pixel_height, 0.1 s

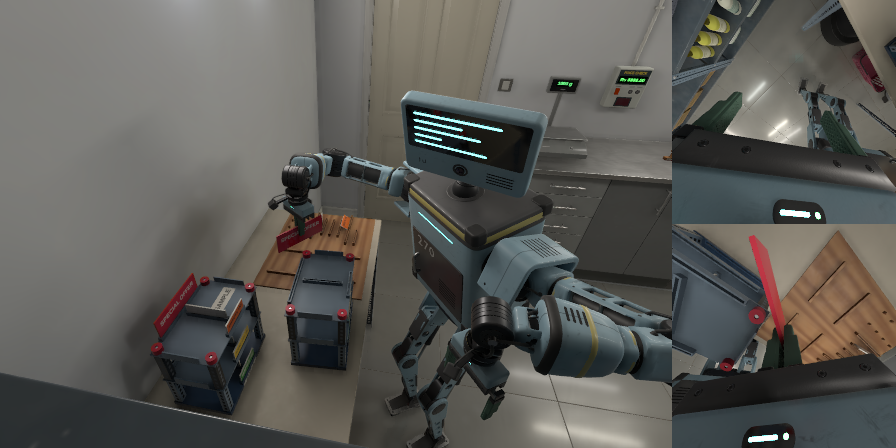R -126 712 971, 0 100 1, -66 0 75, 3. L 276 714 410, 0 100 0, -37 0 93, 110. Base. Camera 1032, 0 58 82, 100 0 0

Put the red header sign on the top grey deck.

R297239329500461500497 L466386317500500500500 B500500500
